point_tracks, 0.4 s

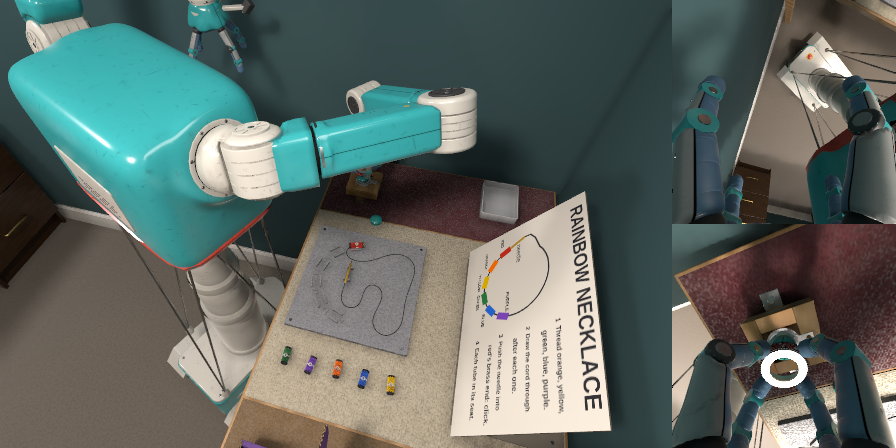R 74 -149 1086, 3 61 79, 18 78 -60, 37, tips 0 -25 122, 26 0 122, 0 25 122, -25 0 122. L -267 -382 937, 3 61 79, 77 49 -41, 126, tips 0 73 123, 73 0 123, 0 -73 123, -73 0 123. Base. Camera 841, -3 -61 -79
0: (364.0, 131.5, 0.991)
1: (360.5, 159.5, 1.104)
2: (365.2, 174.6, 1.069)
3: (0.000, -0.025, 0.122)
4: (0.026, 0.000, 0.122)
5: (0.000, 0.025, 0.122)
6: (-0.025, 0.000, 0.122)
10: (203.3, 1.6, 0.842)
11: (239.5, 66.9, 0.907)
12: (198.1, 46.1, 0.967)
13: (0.000, 0.073, 0.123)
14: (0.073, 0.000, 0.123)
15: (0.000, -0.073, 0.123)
16: (-0.073, 0.000, 0.123)
base: (0.000, 0.000, 0.000)

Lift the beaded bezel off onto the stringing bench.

0: (378.0, 133.9, 0.986)
1: (377.9, 163.8, 1.094)
2: (373.6, 175.1, 1.069)
3: (0.000, -0.015, 0.118)
4: (0.010, 0.000, 0.116)
5: (0.000, 0.009, 0.116)
6: (-0.009, 0.000, 0.116)
10: (203.2, 1.6, 0.842)
11: (239.4, 66.9, 0.907)
12: (198.0, 46.1, 0.967)
